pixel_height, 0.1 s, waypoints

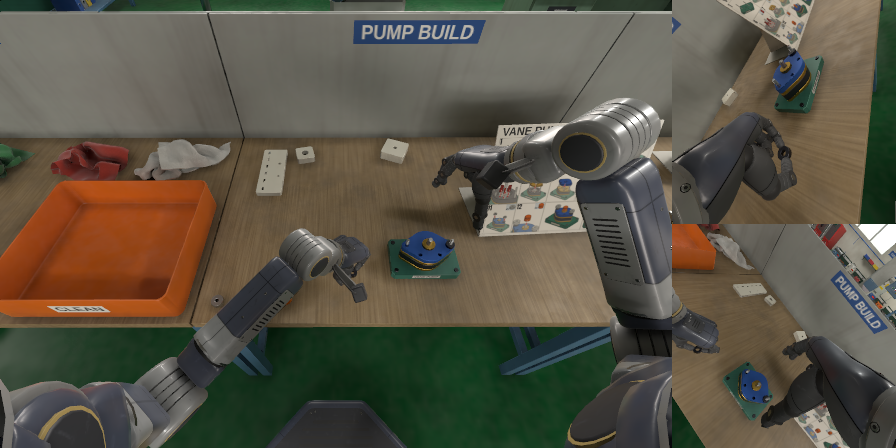R 220 405 356, 0 100 0, -39 0 92, 95, tips 15 -8 124, 23 102 125, 6 102 125, -10 40 66, -21 39 59. L 36 638 331, -2 100 1, -71 0 -71, 7, tips 18 -31 106, 18 -62 108, 7 -44 64, -10 -42 57, -22 -41 52. Base. Head 0 53. Camera 706, 0 80 60, 100 0 0

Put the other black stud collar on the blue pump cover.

R458200301t501500500i500499500m500499500r500501499l500500500 L368260087499499498493t498498499i501504498m500500500r500500500l501501501 B500500500 E502499
